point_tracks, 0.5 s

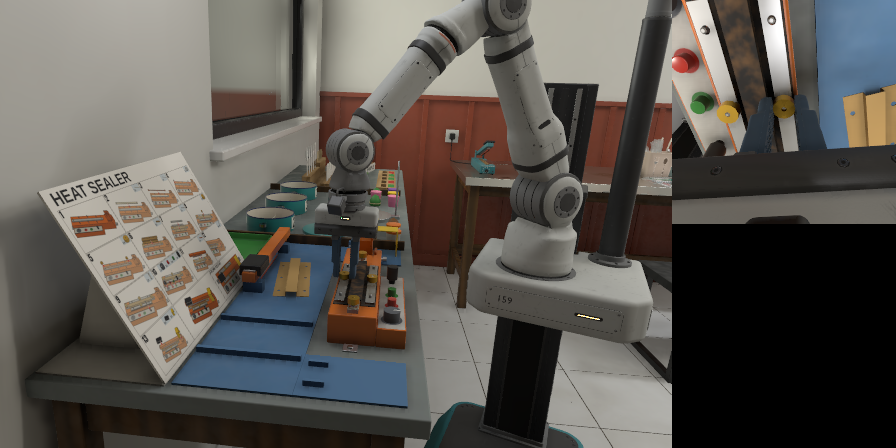R 16 87 894, -4 96 27, -99 -8 14, 19. Base. Camera 1201, 3 -96 -27
0: (346.4, 206.9, 0.862)
1: (354.1, 270.4, 0.891)
2: (333.5, 268.5, 0.896)
base: (0.000, 0.000, 0.000)

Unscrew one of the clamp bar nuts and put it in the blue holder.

0: (345.9, 207.0, 0.862)
1: (347.5, 268.3, 0.900)
2: (339.8, 270.7, 0.887)
